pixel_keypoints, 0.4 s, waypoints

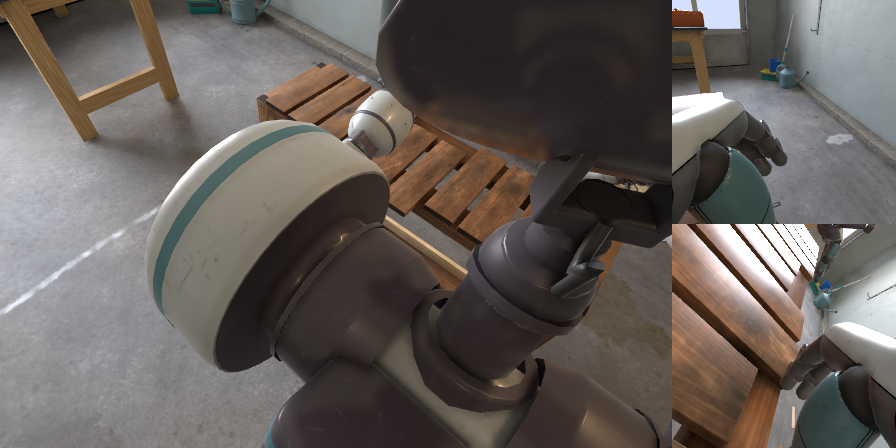R 638 -94 1055, 16 36 92, -70 -62 36, 85, tips 23 5 153, 30 110 155, 6 111 154. L 228 -443 1304, 32 15 93, 65 68 -33, 85, tips 21 -6 154, 30 -111 155, 5 -111 154. Base. Camera 1585, 6 -59 -80

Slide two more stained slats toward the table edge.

R716382547716429544686401540t499500500i500500500m500500500 L549291484566329487546305484t501500499i500501499m500500500 B500500500
